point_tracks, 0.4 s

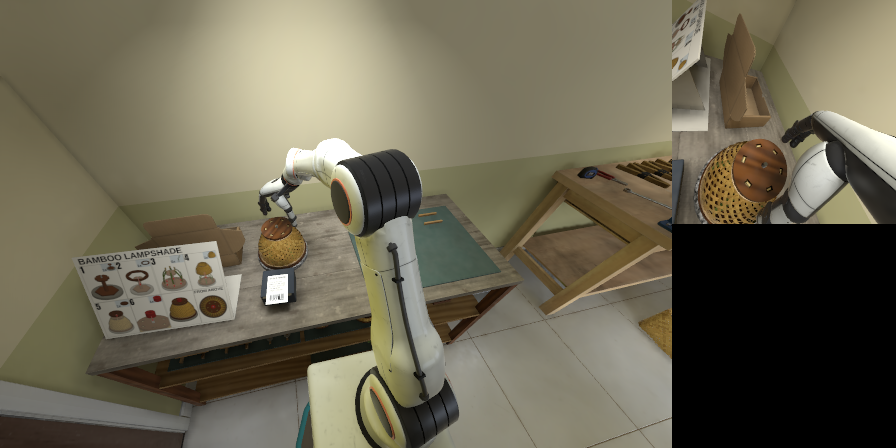R -222 -31 884, 2 70 71, -84 -37 39, 123, tips 22 -5 177, 33 138 178, 9 141 178, -14 57 94, -31 55 85. Base. Camera 822, 0 -71 -71
0: (272.1, 190.6, 0.799)
1: (292.8, 221.7, 0.856)
2: (265.8, 208.8, 0.912)
3: (0.022, -0.005, 0.177)
4: (0.033, 0.138, 0.178)
5: (0.009, 0.141, 0.178)
6: (-0.014, 0.057, 0.094)
7: (-0.031, 0.055, 0.085)
base: (0.000, 0.000, 0.000)

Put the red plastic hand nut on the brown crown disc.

0: (299.0, 185.2, 0.826)
1: (315.5, 212.8, 0.893)
2: (292.4, 207.3, 0.925)
3: (0.022, 0.016, 0.177)
4: (0.034, 0.119, 0.178)
5: (0.009, 0.122, 0.178)
7: (-0.030, 0.055, 0.085)
